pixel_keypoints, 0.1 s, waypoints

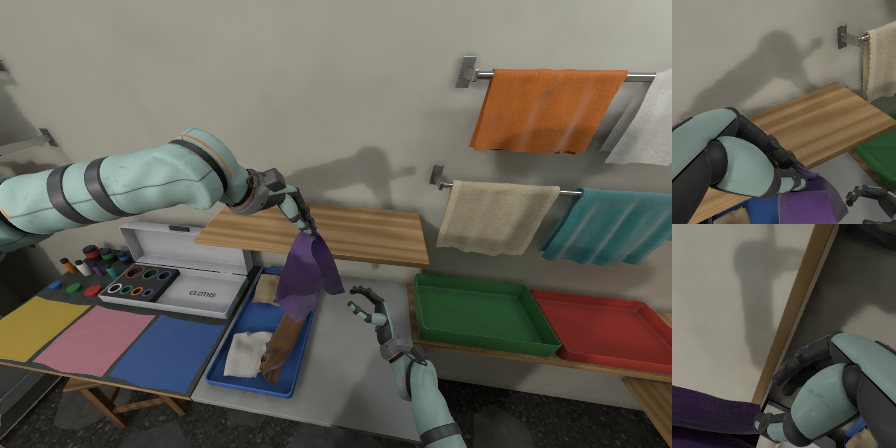R 42 168 552, -86 -51 -6, 25 -52 82, 28, tips 13 19 104, 18 60 105, 3 60 105. L -49 7 433, 50 74 45, -13 58 -80, 0, tips 14 -33 106, 18 -43 106, 3 -37 105. Base. Head 9 36. Camera 768, 0 -81 -59

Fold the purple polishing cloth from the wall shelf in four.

R557642487511614492514594484t500500500i500500500m500500500 L430421501470510501473500501t503467482i497522489m502509493 B499500500 E500500
